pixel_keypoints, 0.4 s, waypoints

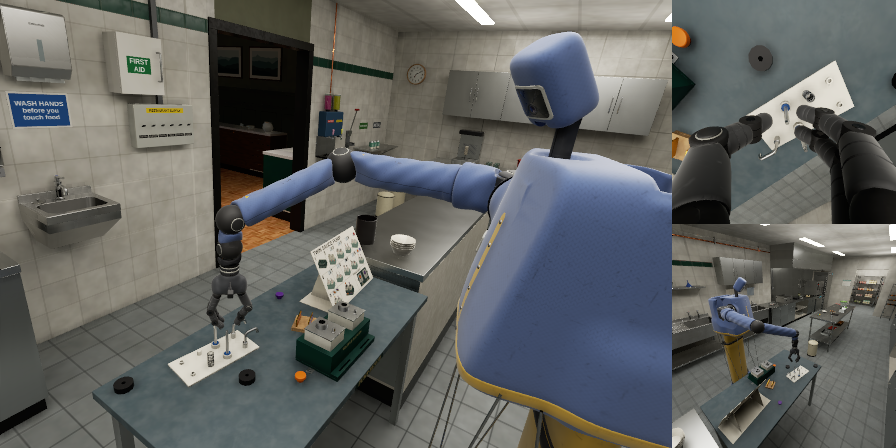R -357 321 1228, -10 94 32, -97 -1 -26, 30, tips 0 -27 176, 15 25 178, -15 26 178. Base. Camera 921, 8 -94 -34

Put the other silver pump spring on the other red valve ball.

R374622496385668498366670496t500501500i500500500m500500500 B500500500
